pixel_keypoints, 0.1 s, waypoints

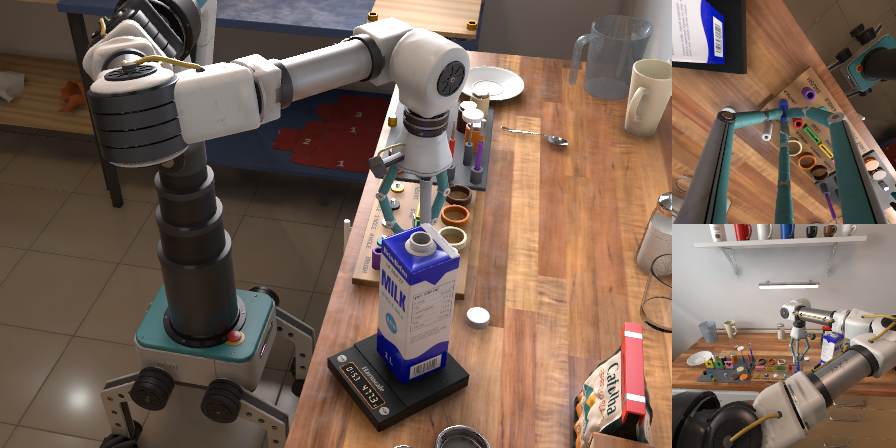R 115 25 1186, -2 77 64, -13 -64 76, 4, tips 0 -9 198, 7 4 199, -7 4 198. Base. Camera 1770, 0 -77 -63

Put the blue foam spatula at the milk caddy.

R582426500577529501573516499t500509497i488491494m512493495 B500500500
